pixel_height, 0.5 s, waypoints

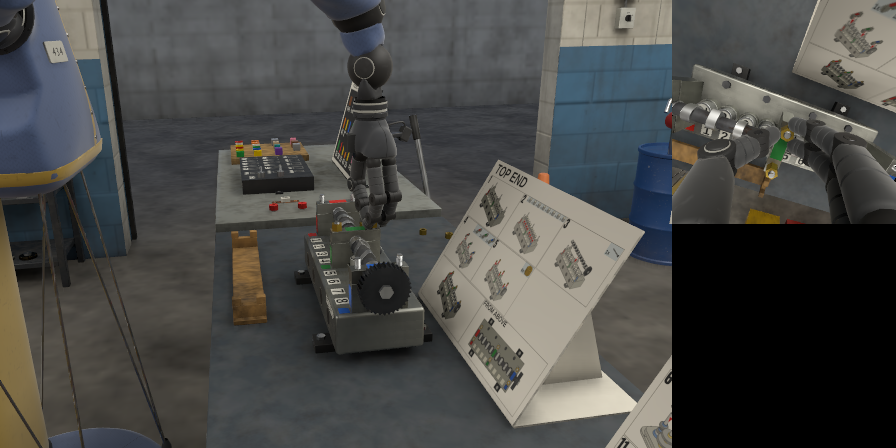R 58 334 1057, 1 100 1, 45 0 -90, 9, tips 0 -17 176, 15 15 178, -15 15 178. Base. Camera 513, -1 31 95, 100 2 0

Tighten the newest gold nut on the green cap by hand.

R371213180500541501491t500505499i500495499m500496499
